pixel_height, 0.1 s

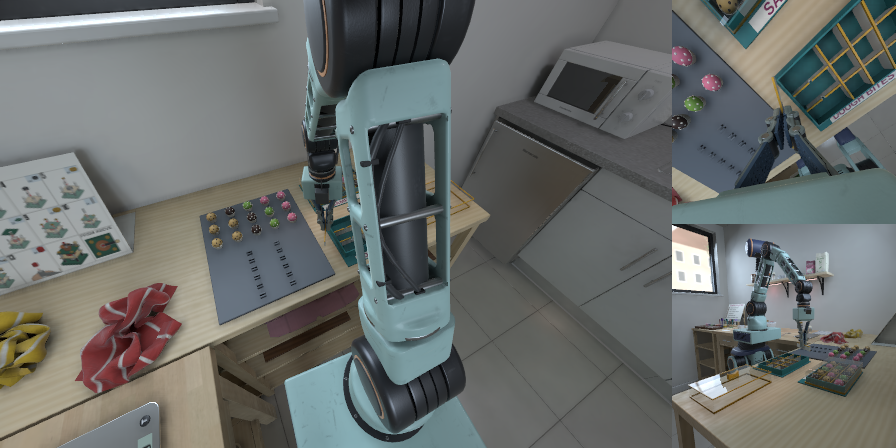R -31 542 477, 1 100 1, 100 -1 -2, 2. Base. Camera 626, 0 75 66, 100 0 0

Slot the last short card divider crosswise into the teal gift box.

R337221082500474500498
